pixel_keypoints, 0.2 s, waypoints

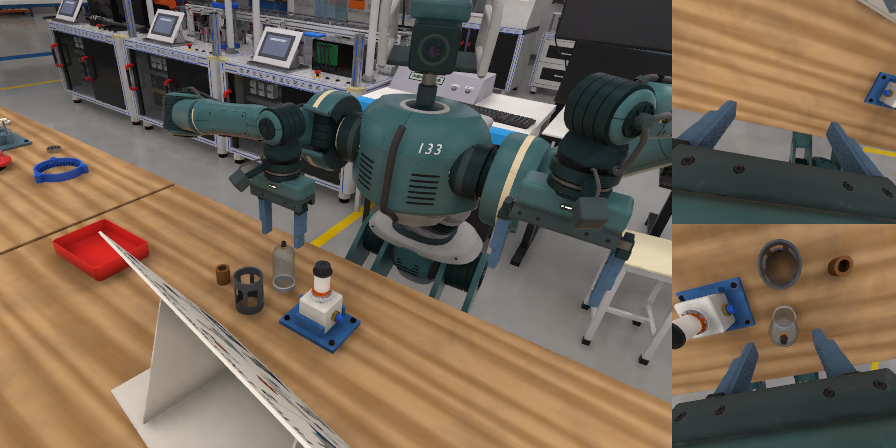R -99 18 796, -6 86 51, -83 -33 45, 67. L 259 64 534, -6 85 52, -83 -33 46, 110. Base. Camera 560, 6 -85 -52

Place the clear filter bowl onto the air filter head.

R446442516464540515429515514 L738446500 B500500500
